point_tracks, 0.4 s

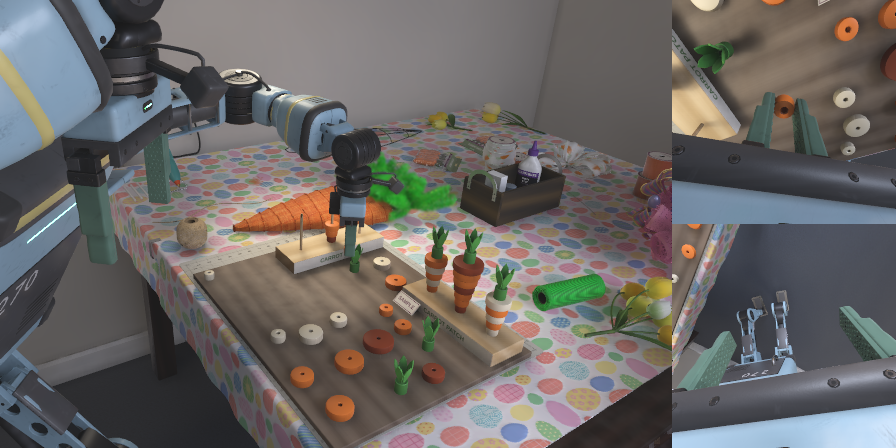R -186 -6 535, -5 89 46, -12 45 -88, 110. L 28 46 1176, -5 89 45, -3 45 -89, 20. Base. Camera 704, 5 -89 -46
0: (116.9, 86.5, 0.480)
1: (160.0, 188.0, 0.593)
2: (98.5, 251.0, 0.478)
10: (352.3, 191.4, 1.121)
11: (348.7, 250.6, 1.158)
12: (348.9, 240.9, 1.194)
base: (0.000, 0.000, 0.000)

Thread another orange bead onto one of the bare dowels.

0: (117.0, 86.6, 0.480)
1: (160.0, 188.1, 0.593)
2: (98.6, 251.0, 0.478)
10: (328.0, 164.0, 1.178)
11: (324.7, 220.2, 1.219)
12: (326.1, 213.7, 1.247)
